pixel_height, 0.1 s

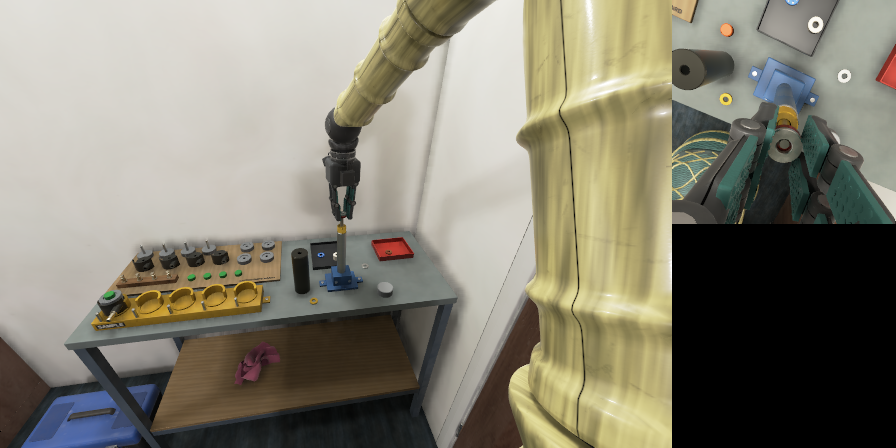R 17 349 665, 0 100 1, 96 0 28, 21. Head -25 31. Camera 618, 0 51 86, 100 0 0

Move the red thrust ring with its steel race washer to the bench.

R343202292500500500492
